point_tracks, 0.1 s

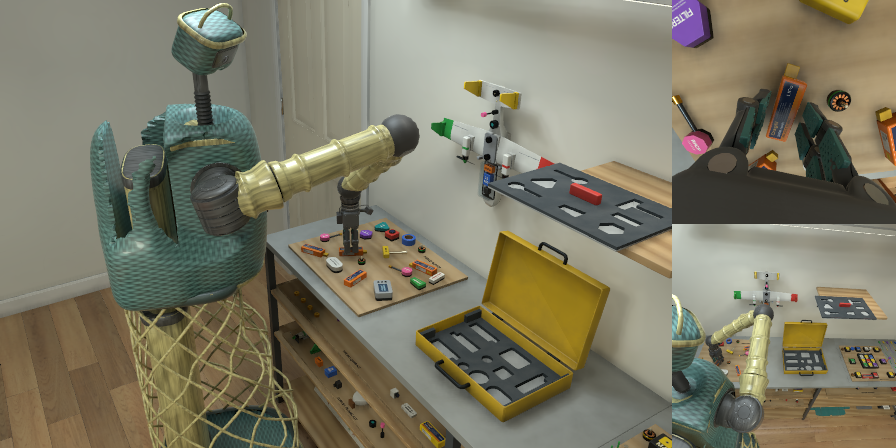R 54 75 2301, 2 89 46, 5 46 -89, 45. Base. Camera 1188, -2 -89 -46
0: (349.3, 214.1, 2.246)
1: (349.1, 239.2, 2.330)
2: (350.4, 248.0, 2.273)
base: (0.000, 0.000, 0.000)

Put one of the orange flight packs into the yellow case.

0: (349.1, 216.4, 2.250)
1: (349.0, 241.3, 2.334)
2: (350.3, 250.1, 2.276)
